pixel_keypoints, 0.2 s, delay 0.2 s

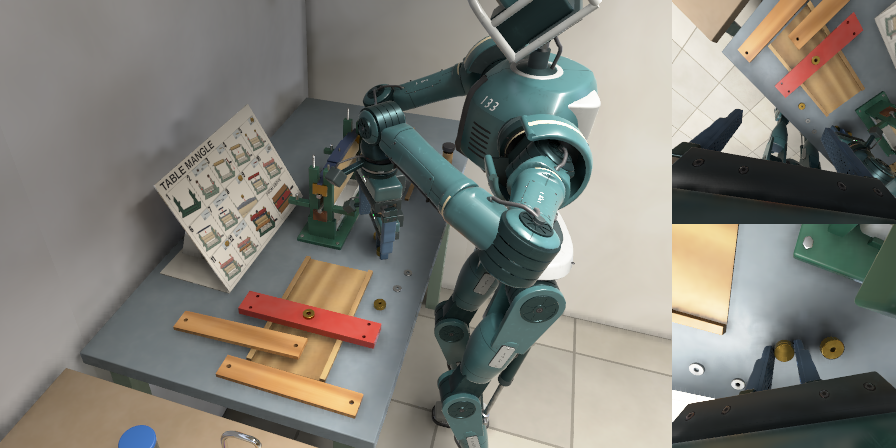R 115 65 1464, 0 80 61, -19 -59 78, 28. L 71 5 1062, -1 80 60, -27 -58 76, 110. Base. Camera 952, 0 -80 -61

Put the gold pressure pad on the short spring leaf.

R547477499546542503543529495 L541419500
